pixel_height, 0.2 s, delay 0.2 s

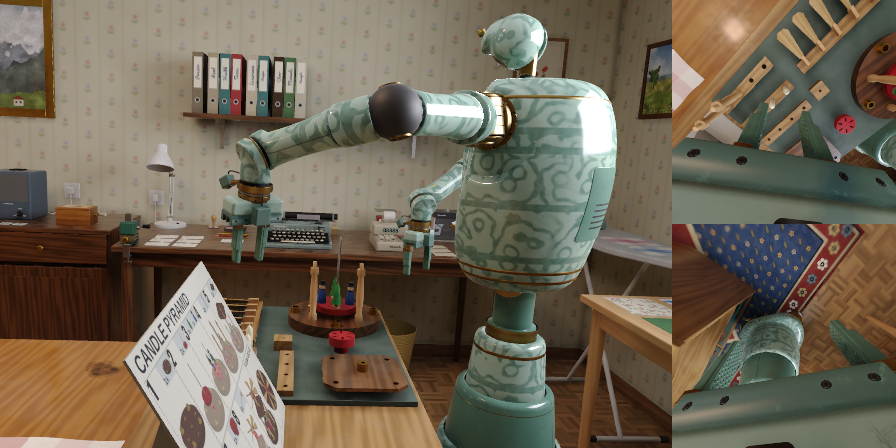R 277 397 1726, -1 100 0, 62 1 78, 110. L -166 244 1104, -10 99 14, 80 -1 60, 40. Base. Camera 483, 1 15 99, 100 -5 0

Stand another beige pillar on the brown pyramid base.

R416267086500500500500 L210278205500492501500
